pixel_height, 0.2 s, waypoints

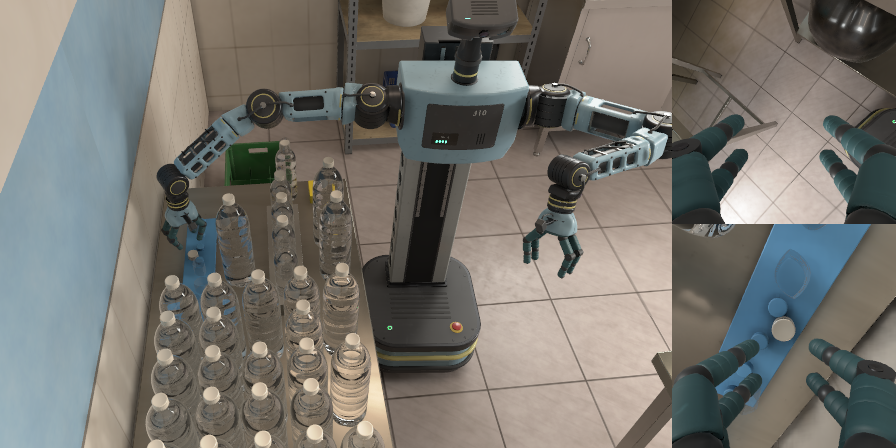R -411 1294 1179, 0 100 0, -81 0 -59, 44, tips 18 -30 131, 19 30 131, -19 30 131, -19 -30 131. L 508 1078 910, -6 91 -41, -67 27 69, 71, tips 19 43 131, 19 -44 131, -19 -44 131, -19 44 131. Base. Camera 1371, 1 72 69, 100 -1 0

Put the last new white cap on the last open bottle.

R186239066500503500479t500506499i500489498m500489498r500511498 L547262294500500500499t500500500i500500500m500500500r500500500
